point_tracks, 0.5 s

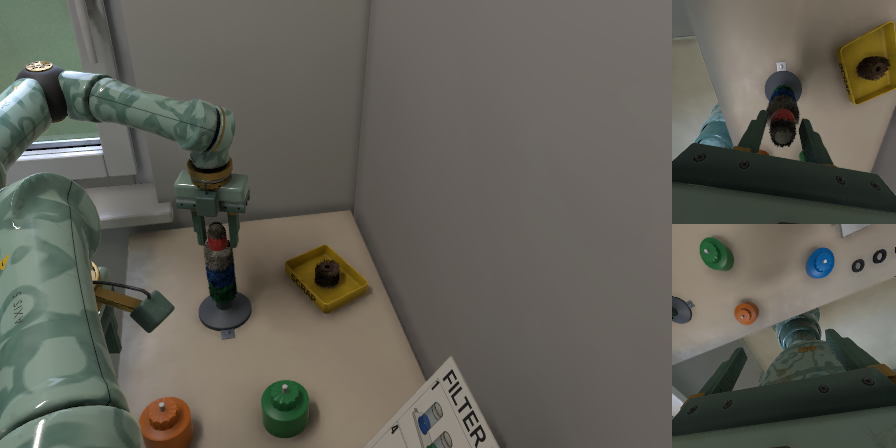R -245 169 558, -5 79 61, 8 61 -79, 110. L -203 24 944, -4 80 60, 100 7 -3, 45. Base. Camera 786, 5 -79 -61
0: (64.3, 306.4, 0.485)
1: (109.9, 339.2, 0.609)
2: (75.2, 448.4, 0.507)
10: (210.5, 178.0, 0.872)
11: (235.8, 238.3, 0.944)
12: (198.5, 235.5, 0.945)
base: (0.000, 0.000, 0.000)

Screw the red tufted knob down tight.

0: (64.3, 306.5, 0.485)
1: (110.0, 339.3, 0.609)
2: (75.2, 448.6, 0.506)
10: (210.8, 177.9, 0.871)
11: (222.7, 237.7, 0.943)
12: (211.3, 236.1, 0.945)
